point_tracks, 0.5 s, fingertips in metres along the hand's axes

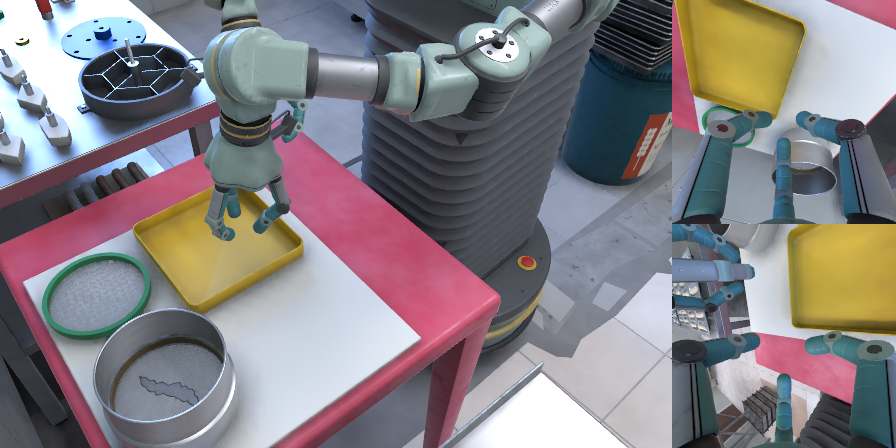R -103 -118 917, 21 97 12, 8 -14 99, 53, tips 0 -38 139, 28 17 134, -29 17 134. L -128 -4 828, -14 70 70, 99 15 5, 32, tips 0 24 146, 21 -12 146, -21 -12 146. Base. Camera 1457, 0 -70 -72
0: (248.0, 63.8, 0.903)
1: (261.1, 144.7, 0.881)
2: (270.4, 143.9, 0.954)
3 thumb: (0.000, -0.038, 0.139)
4 index: (0.028, 0.017, 0.134)
5 middle: (-0.029, 0.017, 0.134)
10: (243.2, 150.5, 0.745)
11: (259.1, 223.3, 0.830)
12: (220.7, 217.4, 0.827)
13 thumb: (0.000, 0.024, 0.146)
14 index: (0.021, -0.012, 0.146)
15 middle: (-0.021, -0.012, 0.146)
base: (0.000, 0.000, 0.000)

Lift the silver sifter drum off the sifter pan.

0: (260.7, 66.6, 0.904)
1: (264.8, 149.4, 0.897)
2: (267.2, 147.4, 0.953)
3 thumb: (0.000, -0.030, 0.133)
4 index: (0.021, 0.012, 0.133)
5 middle: (-0.021, 0.012, 0.133)
10: (224.5, 152.3, 0.746)
11: (245.2, 221.4, 0.835)
12: (205.8, 222.3, 0.825)
14 index: (0.021, -0.013, 0.146)
